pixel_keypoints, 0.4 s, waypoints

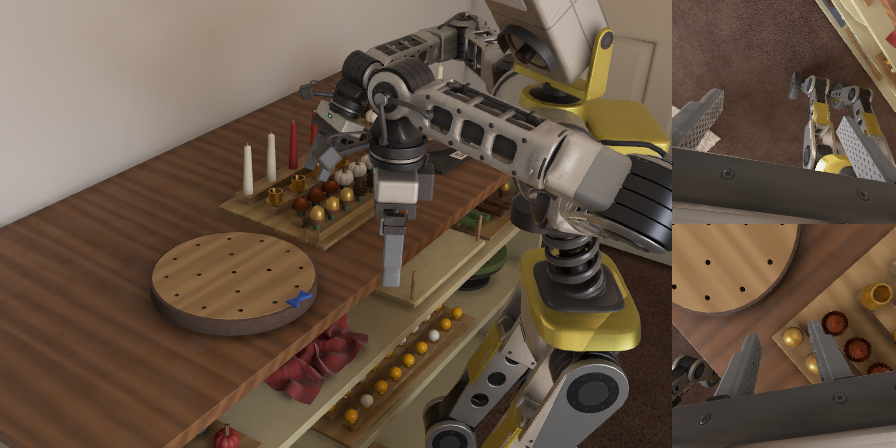R -36 -107 1726, -41 87 27, -43 -45 78, 46. L 66 32 1093, -3 87 49, 2 -49 87, 110. Base. Camera 914, 3 -87 -49

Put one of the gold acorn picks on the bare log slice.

R506410533488500533475478533 B500500500
